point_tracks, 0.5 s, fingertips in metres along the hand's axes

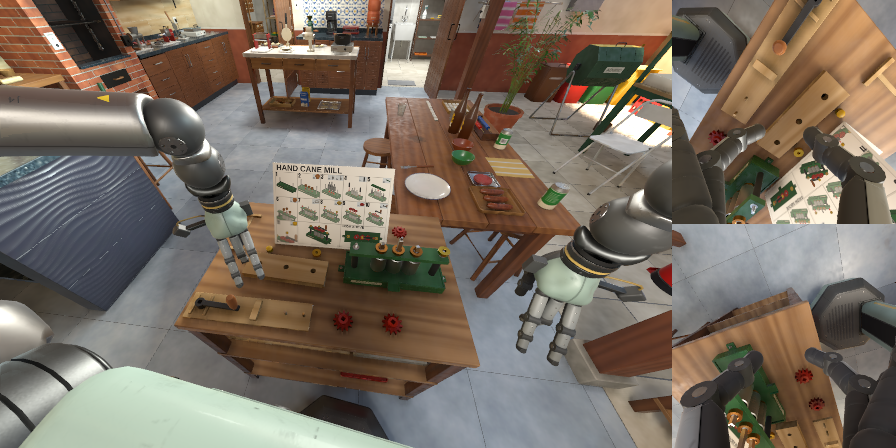R 388 163 461, 0 69 72, -37 67 -64, 42, tips 0 -31 145, 23 102 129, 0 29 146, -23 100 131. L -232 62 553, 1 70 72, -46 -63 62, 38, tips 0 29 145, 23 -101 131, 0 -27 146, -23 -103 129. Base. Camera 676, 0 -69 -72
0: (567.5, 270.8, 0.374)
1: (521.1, 289.1, 0.480)
2: (526.1, 316.1, 0.441)
3 thumb: (0.000, -0.031, 0.145)
4 index: (0.023, 0.102, 0.129)
5 middle: (0.000, 0.029, 0.146)
6 ring: (-0.023, 0.100, 0.131)
10: (223.4, 212.6, 0.467)
11: (238.9, 240.0, 0.571)
12: (243.6, 256.6, 0.535)
13 thumb: (0.000, 0.029, 0.145)
14 index: (0.023, -0.101, 0.131)
15 middle: (0.000, -0.027, 0.146)
16 ring: (-0.023, -0.103, 0.129)
base: (0.000, 0.000, 0.000)

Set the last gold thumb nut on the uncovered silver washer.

0: (568.0, 271.1, 0.374)
1: (521.5, 289.4, 0.480)
2: (526.4, 316.3, 0.441)
4 index: (0.023, 0.103, 0.130)
5 middle: (0.000, 0.029, 0.147)
6 ring: (-0.023, 0.103, 0.128)
10: (223.7, 212.7, 0.467)
11: (239.1, 240.1, 0.571)
12: (243.8, 256.6, 0.535)
13 thumb: (0.000, 0.029, 0.144)
14 index: (0.023, -0.104, 0.128)
15 middle: (0.000, -0.026, 0.146)
base: (-0.012, 0.064, 0.248)
